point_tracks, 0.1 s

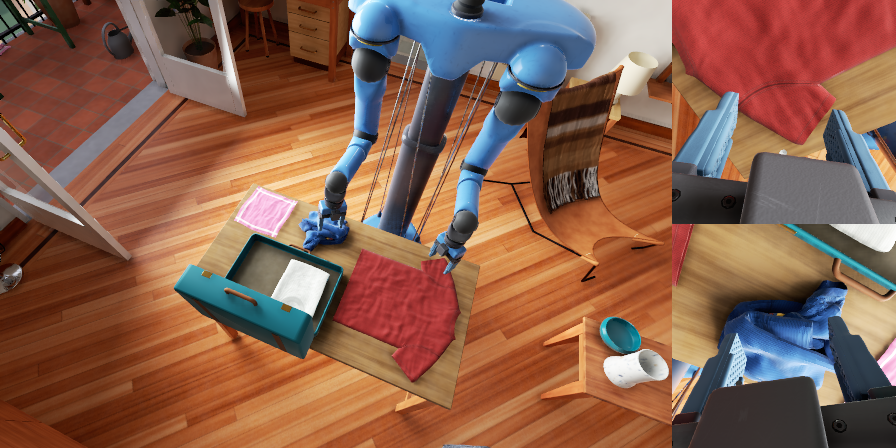R -23 4 1339, -11 64 76, -96 14 -26, 70. L 378 137 1261, -12 63 76, -49 -71 51, 73. Base. Camera 1310, 4 -53 -85
0: (332.4, 202.7, 1.248)
1: (340.3, 222.5, 1.350)
2: (317.8, 225.8, 1.327)
10: (451.9, 241.0, 1.169)
11: (431.3, 251.2, 1.284)
12: (447.8, 270.6, 1.237)
base: (0.000, 0.000, 0.000)

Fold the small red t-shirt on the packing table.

0: (340.5, 206.1, 1.252)
1: (347.0, 224.1, 1.358)
2: (327.0, 229.8, 1.331)
10: (453.0, 240.0, 1.189)
11: (434.7, 249.7, 1.306)
12: (447.4, 268.8, 1.257)
